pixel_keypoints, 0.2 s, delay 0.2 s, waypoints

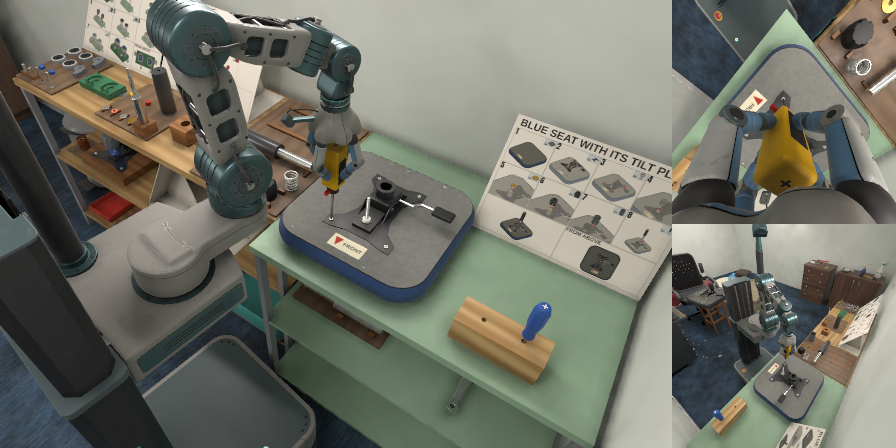R -5 -125 1083, -2 70 72, 57 -58 58, 35, tips 0 -26 156, 27 0 156, 0 28 157, -27 0 156. Base. Camera 921, 2 -69 -72

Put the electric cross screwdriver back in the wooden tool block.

R498351504492426508502411500t500529484i458500472m500456469r542500471 B500500500
